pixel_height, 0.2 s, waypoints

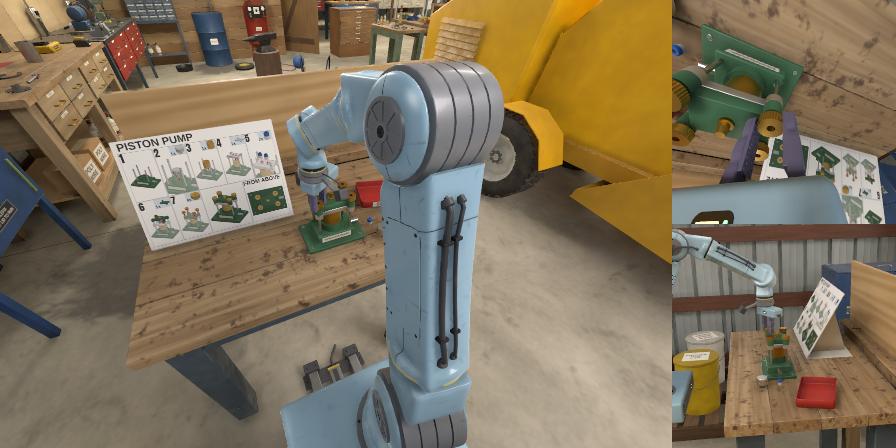R -52 420 509, 0 100 0, -54 0 -84, 27. Base. Camera 573, 0 69 73, 100 0 0

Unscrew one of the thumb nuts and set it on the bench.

R316205154500450499491 B500500500
